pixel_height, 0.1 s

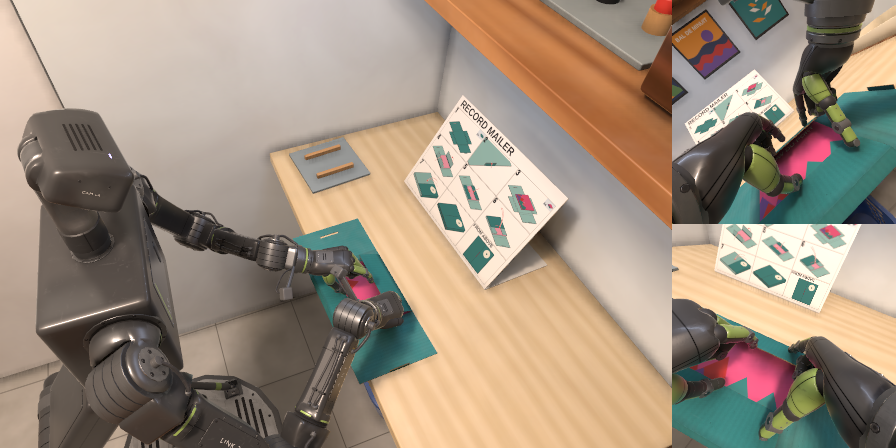R 85 1035 641, -16 93 34, 90 -1 43, 81, tips 14 -19 120, 16 112 121, 6 43 74, -10 40 66, -22 39 60. L 42 1020 706, 52 85 2, -85 52 -6, 38, tips 17 -11 124, 15 -83 126, 6 -44 74, -10 -40 66, -21 -39 60. Base. Camera 1062, -1 75 66, 100 1 0

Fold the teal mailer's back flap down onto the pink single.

R374311023500500501498t500500501i500495502m500500500r500500500l500500500 L354276057498501505485t498491500i500512500m500500499r500500500l500500500 B500500500
